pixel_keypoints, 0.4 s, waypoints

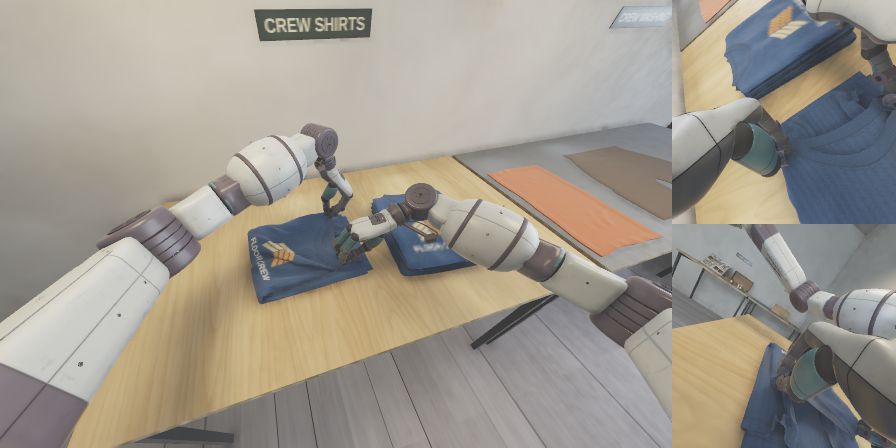R 31 95 643, -48 71 52, -83 -17 -53, 0, tips 22 53 151, 30 72 155, 6 67 153. L -26 -42 783, -39 73 57, -88 -10 -47, 0, tips 21 -55 150, 31 -66 154, 6 -67 153. Base. Head -5 45. Camera 589, 0 -71 -71

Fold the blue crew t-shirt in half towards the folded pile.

R537505515516548512511547511t502517493i499484494m500495498 L509440510492481508497482509t503484493i498514494m500505498 B500500500
